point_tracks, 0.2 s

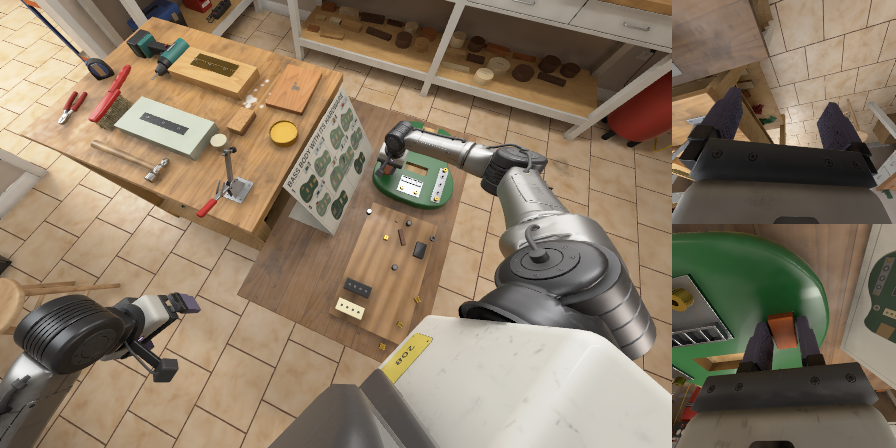R 206 -222 885, 0 34 94, -92 -37 14, 33. L -338 199 452, 0 34 94, -75 62 -23, 94. Base. Camera 808, 0 -34 -94
0: (394.6, 146.6, 0.772)
1: (393.6, 169.0, 0.881)
2: (380.8, 164.5, 0.888)
10: (111.7, 327.0, 0.339)
11: (140.5, 342.4, 0.439)
12: (192.7, 301.8, 0.465)
base: (0.000, 0.000, 0.000)

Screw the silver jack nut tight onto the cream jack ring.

0: (396.3, 145.0, 0.758)
1: (395.9, 168.2, 0.866)
2: (381.2, 163.1, 0.875)
